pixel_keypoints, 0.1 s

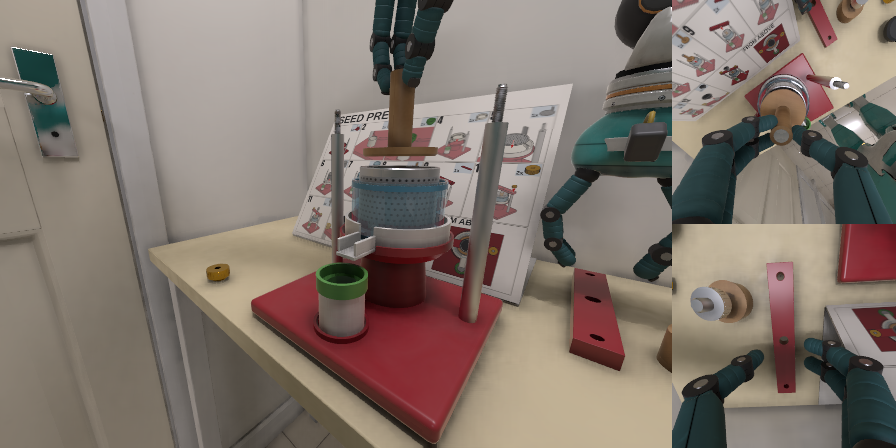R 291 36 279, 0 97 25, -74 -17 65, 44, tips 0 -31 145, 12 30 147, -12 30 147. L 66 -144 246, -1 96 27, 18 26 -95, 14, tips 0 15 145, 12 -15 146, -12 -16 146. Base. Head 34 15. Camera 174, 0 -97 -26

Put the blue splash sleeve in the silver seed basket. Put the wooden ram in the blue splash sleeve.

R797375501813561495724536506t500500500i500500500m500500500 L581098502573285535564293480t500487495i500510496m500511496 B500500500 E499500
